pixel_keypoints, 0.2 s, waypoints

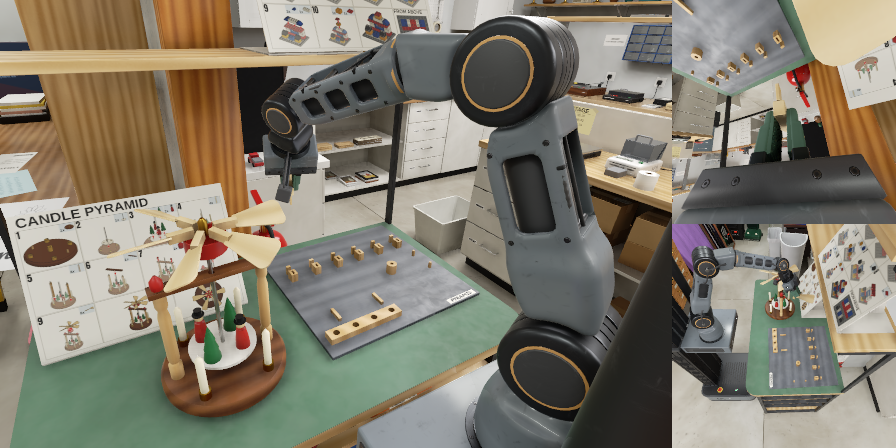R -93 -88 771, -12 51 85, -98 6 -17, 11. Base. Camera 622, 2 -88 -47

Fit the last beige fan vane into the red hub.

R425360417436425430425425434
